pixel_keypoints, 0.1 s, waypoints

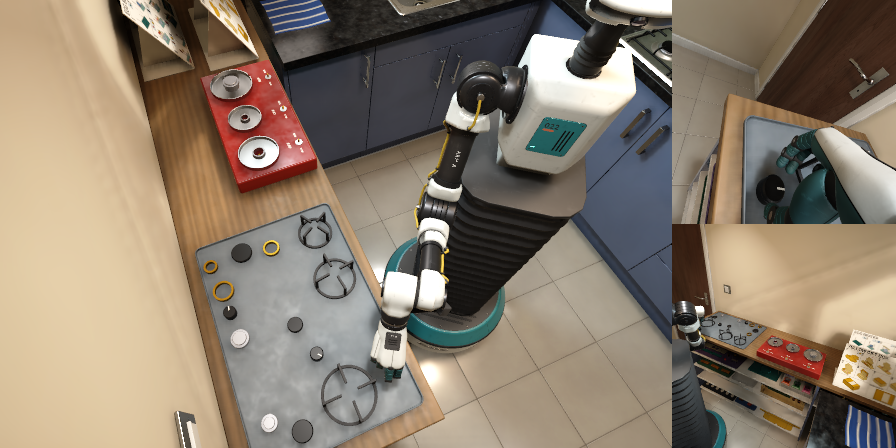R 137 330 986, 1 49 87, -14 86 -48, 42, tips 15 18 124, 23 75 125, 6 75 125, -10 41 66, -22 39 59. Base. Camera 1975, 0 -49 -87

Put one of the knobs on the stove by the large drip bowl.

R560685516555684513553718516t500500500i500499500m500499500r500500500l501500499 B500500500
